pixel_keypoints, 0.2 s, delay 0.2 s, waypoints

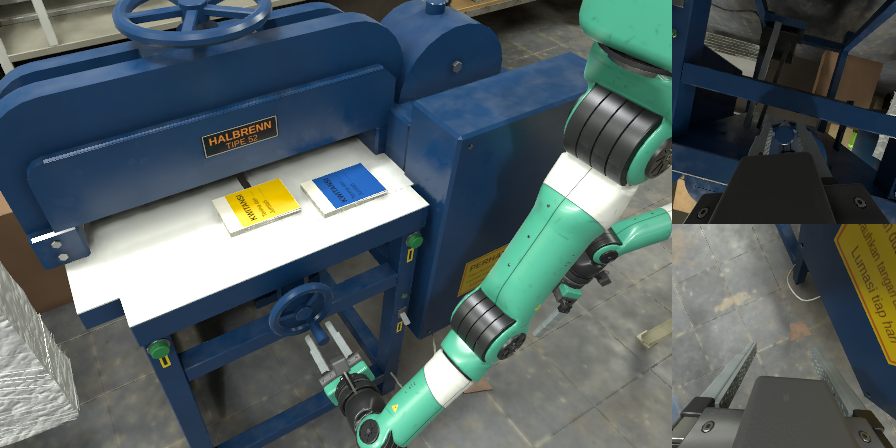R 453 211 1186, -31 70 64, -1 -68 74, 80. L -29 208 967, -40 -46 79, -82 56 -9, 34. Base. Camera 1388, 0 -72 -70

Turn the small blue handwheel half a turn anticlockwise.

R725586499 L510728505474671505492653504 B500500500
